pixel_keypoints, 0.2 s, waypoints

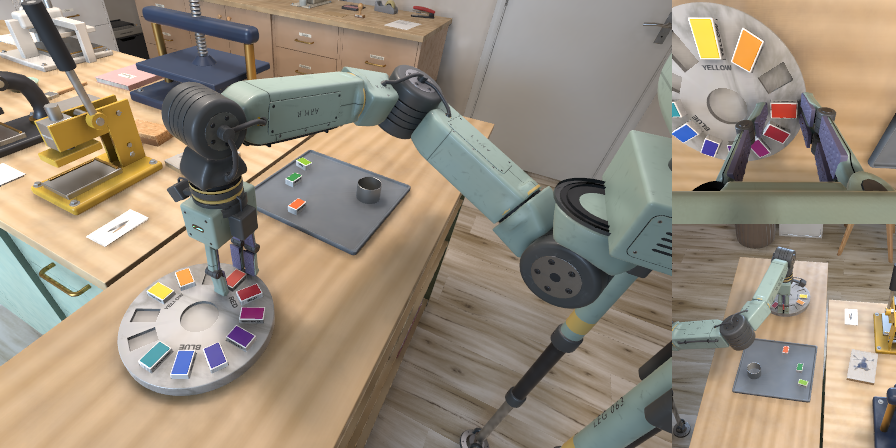R -157 74 559, -6 76 64, 48 -54 69, 44. Base. Camera 466, 5 -76 -64

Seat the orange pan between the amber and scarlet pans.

R385459476 B500500500
